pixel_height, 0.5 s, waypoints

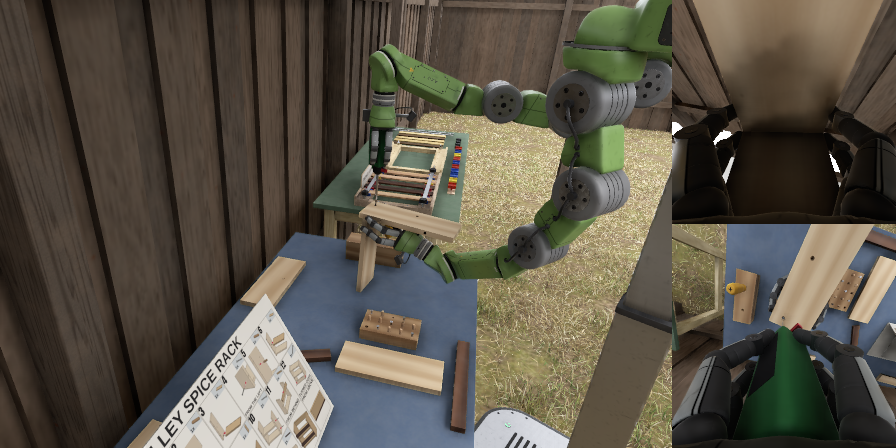R 130 383 1222, -1 100 -1, -1 -1 -100, 18, tips 19 -17 145, 18 17 145, -18 18 146, -18 -18 145. L 129 554 1197, -82 -38 43, -47 0 -88, 93, tips 18 54 147, 18 -55 147, -18 -55 147, -18 54 147. Base. Camera 790, 1 43 90, 100 -3 0

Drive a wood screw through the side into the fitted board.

R378164389500501500486t499530483i500459474m500458473r504541475 L373217235500500499485t500453490i500567479m500568478r500433478 B500501500
